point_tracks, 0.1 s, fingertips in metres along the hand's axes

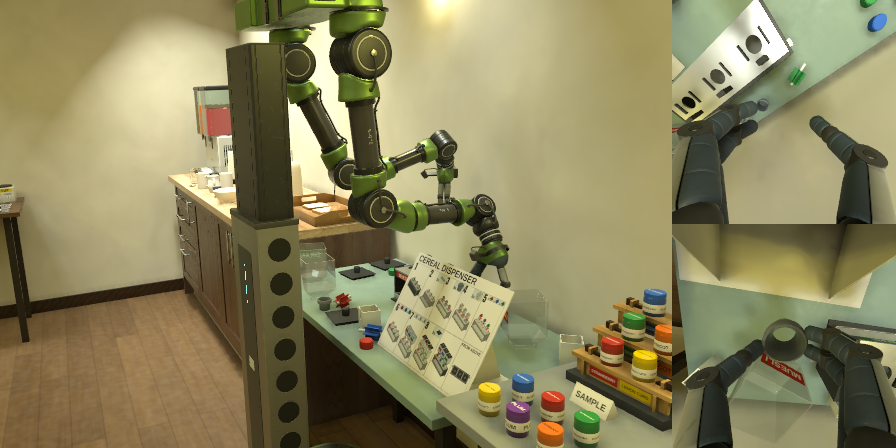R 421 196 1719, -11 98 17, -62 -20 76, 42, tips 0 -29 144, 12 30 147, -12 29 147. L 384 -62 2160, 4 98 22, 28 -22 93, 57, tips 0 38 146, 12 -37 147, -12 -37 147. Base. Camera 1494, -4 -98 -22
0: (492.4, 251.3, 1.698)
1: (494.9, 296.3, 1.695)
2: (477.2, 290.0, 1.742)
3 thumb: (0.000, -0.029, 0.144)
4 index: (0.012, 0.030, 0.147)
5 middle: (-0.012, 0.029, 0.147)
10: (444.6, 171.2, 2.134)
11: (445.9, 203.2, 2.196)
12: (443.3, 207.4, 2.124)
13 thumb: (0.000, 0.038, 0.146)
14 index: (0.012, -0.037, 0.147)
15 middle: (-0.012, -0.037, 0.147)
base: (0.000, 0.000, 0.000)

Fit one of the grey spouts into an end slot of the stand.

0: (478.5, 239.6, 1.756)
1: (481.8, 281.8, 1.767)
2: (467.3, 278.0, 1.796)
3 thumb: (0.000, -0.009, 0.138)
4 index: (0.012, 0.012, 0.142)
5 middle: (-0.012, 0.010, 0.142)
10: (444.6, 171.2, 2.134)
11: (445.9, 203.1, 2.196)
12: (443.3, 207.4, 2.123)
13 thumb: (0.000, 0.037, 0.146)
